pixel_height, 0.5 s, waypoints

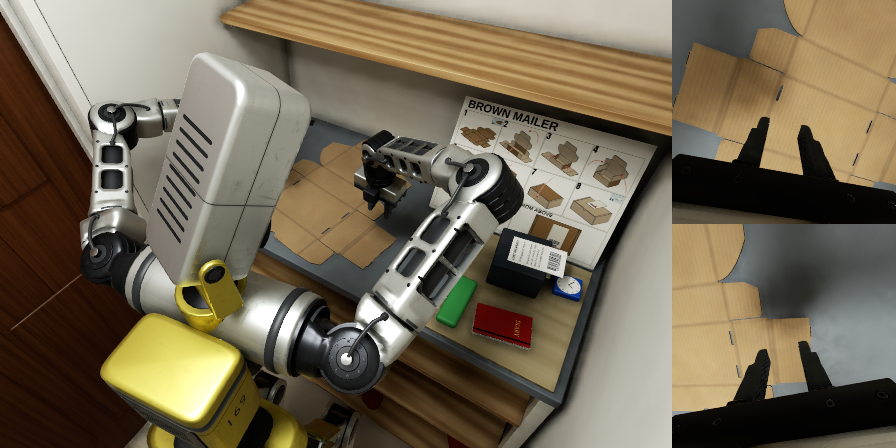R 67 727 722, 3 98 17, 79 8 -60, 36. L -188 734 912, 23 96 17, 80 -8 -60, 36. Base. Camera 838, -4 73 68, 100 5 0

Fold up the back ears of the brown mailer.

R378205058511513498500 L289154058509510486500 B500500500
